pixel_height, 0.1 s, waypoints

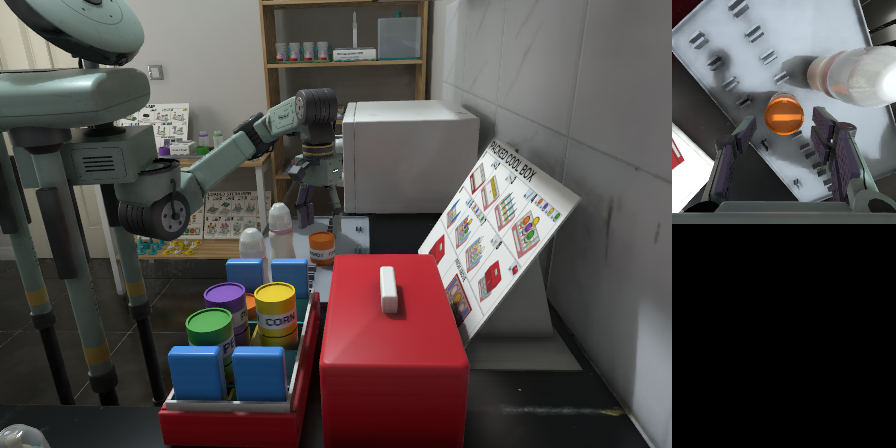R -43 353 948, 0 100 0, -82 0 58, 70. Base. Camera 451, -1 35 94, 100 3 0

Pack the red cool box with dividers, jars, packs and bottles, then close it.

R320231077 B500500500
